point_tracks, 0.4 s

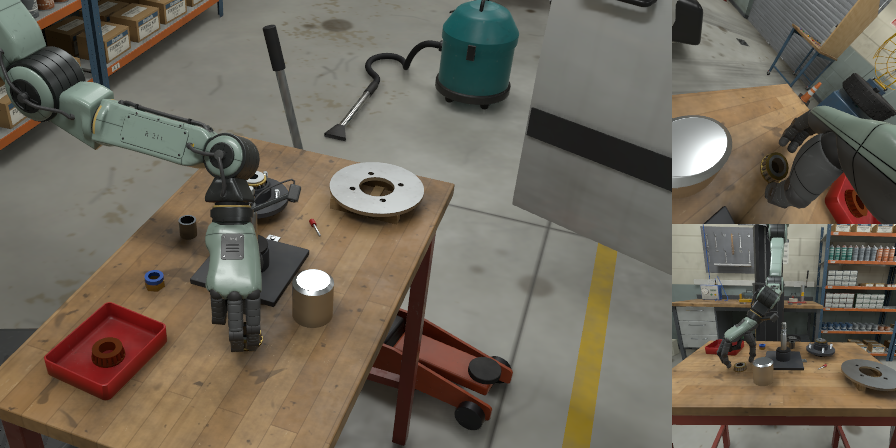R -142 157 1258, -4 81 58, 6 58 -81, 64, tips 19 15 149, 30 98 150, 8 98 150, -14 48 79. Base. Camera 898, 4 -81 -58
0: (242.9, 262.8, 1.188)
1: (245.7, 304.5, 1.292)
2: (244.1, 340.9, 1.224)
3: (0.019, 0.015, 0.149)
4: (0.030, 0.098, 0.150)
5: (0.008, 0.098, 0.150)
6: (-0.014, 0.048, 0.079)
base: (0.000, 0.000, 0.000)

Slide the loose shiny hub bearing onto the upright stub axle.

0: (243.2, 271.7, 1.197)
1: (246.0, 315.5, 1.295)
2: (244.7, 345.6, 1.239)
3: (0.019, 0.021, 0.149)
4: (0.030, 0.090, 0.150)
5: (0.008, 0.089, 0.150)
6: (-0.014, 0.049, 0.079)
